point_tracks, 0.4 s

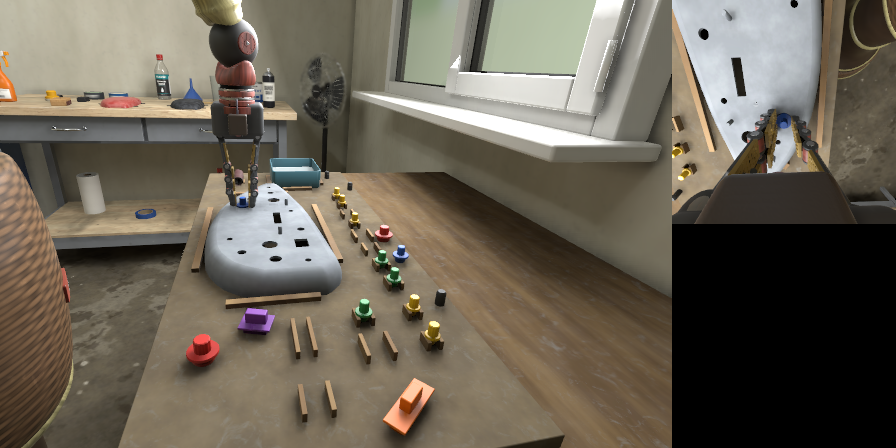R -190 -58 751, -5 92 39, -98 4 -22, 23. Base. Camera 326, 5 -92 -39
0: (238.0, 134.1, 0.704)
1: (252.2, 193.9, 0.756)
2: (230.2, 194.5, 0.746)
base: (0.000, 0.000, 0.000)

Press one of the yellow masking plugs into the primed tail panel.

0: (238.1, 127.8, 0.699)
1: (252.2, 188.4, 0.751)
2: (230.1, 188.9, 0.742)
